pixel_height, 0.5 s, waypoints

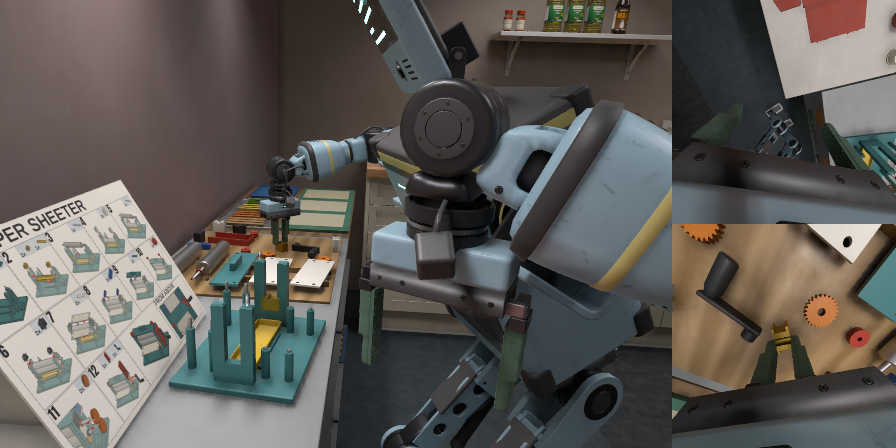R -150 430 1320, 0 100 0, -78 0 -62, 20. L 93 232 362, 0 100 0, -85 1 52, 110. Base. Camera 471, 1 27 96, 100 -3 0

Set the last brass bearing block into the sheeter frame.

R277229088500493499490 L432368240 B500500500
